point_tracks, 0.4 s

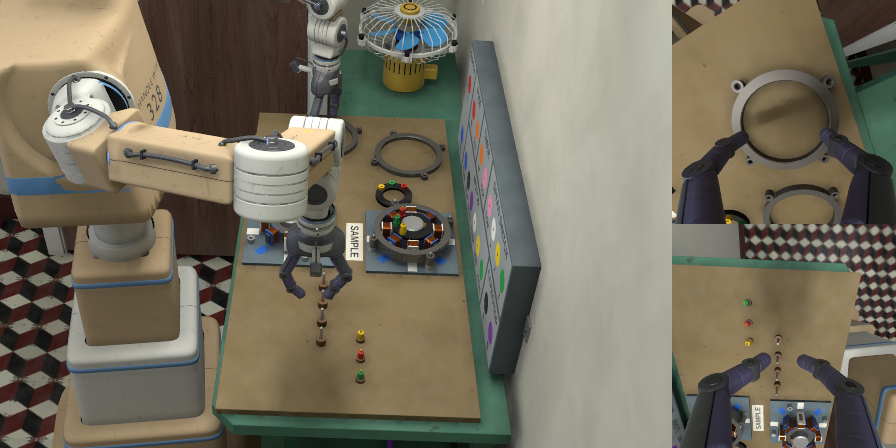R -35 111 1477, -3 75 66, -100 -4 0, 30, tips 0 -23 146, 0 23 146. L -26 -229 2020, -3 75 66, 42 -59 69, 82, tips 0 50 146, 0 -49 146. Base. Camera 2049, 3 -75 -66
0: (314.9, 236.8, 1.397)
1: (328.8, 291.0, 1.477)
2: (298.7, 289.9, 1.477)
3: (0.000, -0.023, 0.146)
4: (0.000, 0.023, 0.146)
10: (325.0, 75.6, 1.941)
11: (333.2, 110.1, 2.055)
12: (313.6, 133.2, 1.984)
13: (0.000, 0.050, 0.146)
14: (0.000, -0.049, 0.146)
base: (0.000, 0.000, 0.000)

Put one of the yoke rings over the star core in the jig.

0: (314.8, 236.9, 1.397)
1: (328.8, 291.1, 1.477)
2: (298.5, 290.0, 1.477)
3: (0.000, -0.024, 0.146)
4: (0.000, 0.024, 0.147)
10: (325.9, 76.9, 1.947)
11: (334.0, 110.8, 2.062)
12: (314.9, 134.3, 1.991)
14: (0.000, -0.050, 0.146)
